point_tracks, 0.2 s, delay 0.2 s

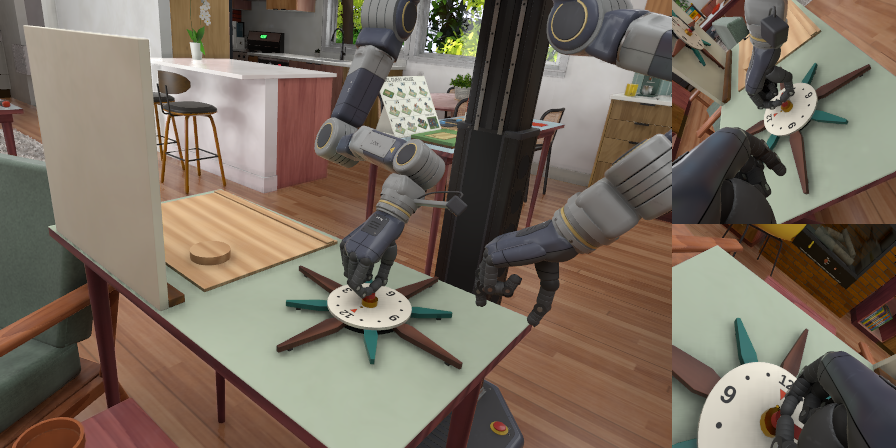R 55 120 802, -7 93 37, -72 21 -66, 0, tips 17 40 104, 19 54 106, 7 44 68, -10 40 60, -20 39 55. L 228 110 637, -7 93 37, 81 27 -52, 35, tips 15 -12 124, 15 -81 126, 7 -44 75, -10 -40 66, -22 -39 60. Base. Camera 1217, 6 -93 -37
0: (374.9, 228.3, 0.758)
1: (371.9, 292.6, 0.808)
2: (363.8, 296.3, 0.795)
3: (0.017, 0.040, 0.104)
4: (0.019, 0.054, 0.106)
5: (0.007, 0.044, 0.068)
6: (-0.010, 0.040, 0.060)
7: (-0.020, 0.039, 0.055)
10: (525.6, 221.8, 0.593)
11: (527.5, 312.8, 0.623)
12: (486.1, 298.0, 0.652)
13: (0.015, -0.012, 0.124)
14: (0.015, -0.081, 0.126)
15: (0.007, -0.044, 0.075)
16: (-0.010, -0.040, 0.066)
17: (-0.022, -0.039, 0.060)
base: (0.000, 0.000, 0.000)

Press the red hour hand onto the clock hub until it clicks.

0: (376.1, 222.0, 0.755)
1: (372.9, 286.9, 0.806)
2: (364.9, 290.4, 0.793)
3: (0.018, 0.040, 0.106)
4: (0.019, 0.054, 0.107)
5: (0.006, 0.044, 0.068)
6: (-0.010, 0.040, 0.061)
7: (-0.021, 0.040, 0.055)
10: (525.6, 220.5, 0.593)
11: (527.4, 311.5, 0.623)
12: (486.2, 296.9, 0.652)
14: (0.015, -0.081, 0.125)
16: (-0.010, -0.041, 0.066)
17: (-0.021, -0.039, 0.060)
